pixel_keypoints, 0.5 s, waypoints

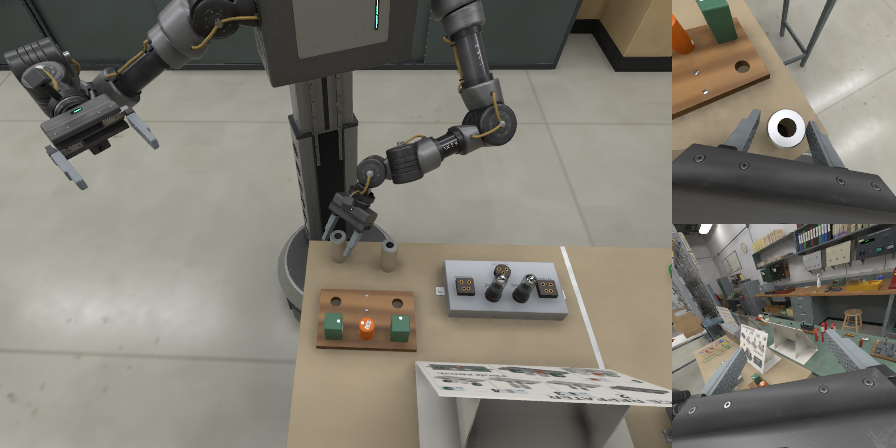R -337 -99 663, 69 62 -37, -72 57 -40, 110. L 3 50 1104, -41 85 33, -73 -52 44, 64. Camera 967, -4 -62 -79

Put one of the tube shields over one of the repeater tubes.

R244341500 L519469502493523493506536509
